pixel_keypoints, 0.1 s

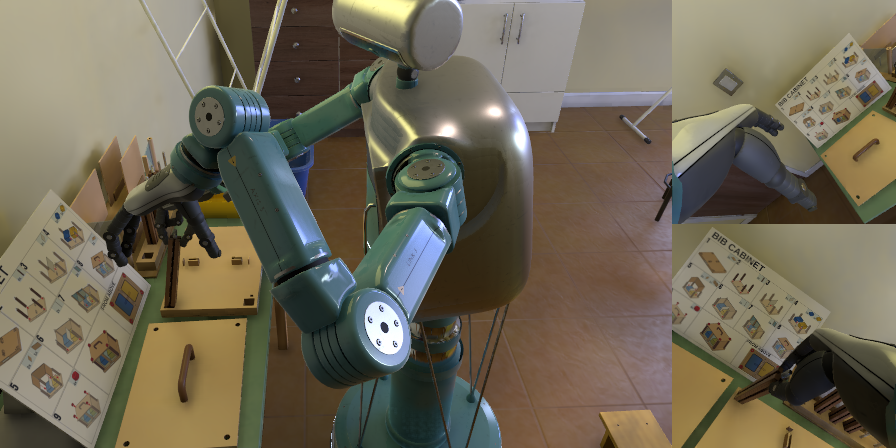R -327 32 1156, -18 90 39, -98 -14 -13, 7, tips 15 32 124, 15 63 125, 7 45 63. L -221 36 752, 0 82 57, 100 -2 3, 96, tips 15 12 123, 21 -106 124, 4 -106 125. Base. Camera 1597, -1 -82 -57

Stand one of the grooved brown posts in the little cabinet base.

R339444493342524497332523498t502513496i502487496m500500500 B500500500
